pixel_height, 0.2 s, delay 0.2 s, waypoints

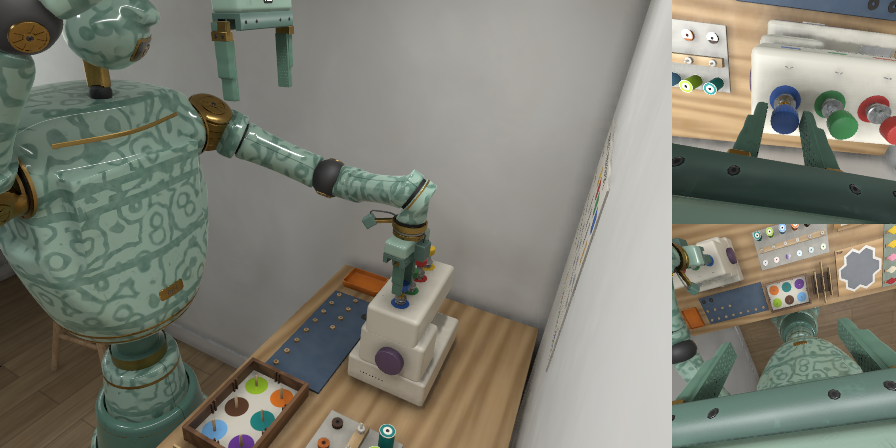R -101 135 668, 5 100 -3, -50 0 -87, 110. L 165 565 812, 1 100 -2, 59 1 81, 35. Base. Camera 847, 2 46 89, 100 -4 0

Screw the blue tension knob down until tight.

R259083713 L402283283500500500499 B500500500
